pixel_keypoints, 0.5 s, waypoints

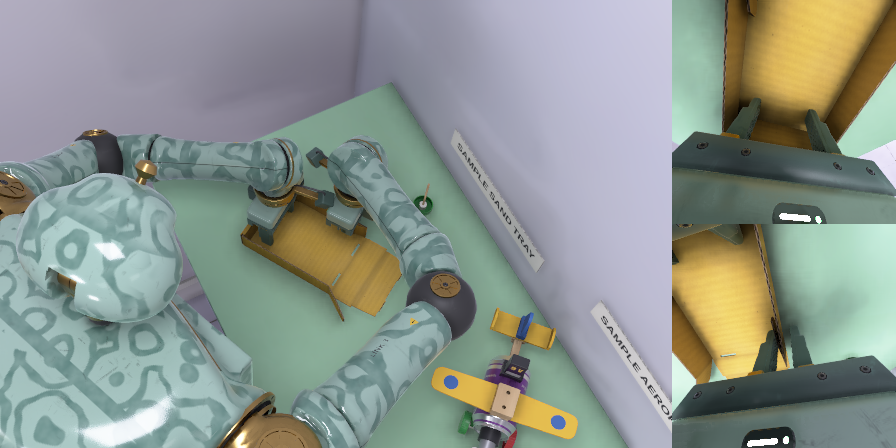R 27 -3 1504, -3 42 91, 47 -80 38, 19. L -102 -3 1511, -3 43 90, -46 80 -39, 63. Base. Camera 1383, 3 -42 -90

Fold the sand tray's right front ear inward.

R529454492515525489534475497 L438452503429528503453468504
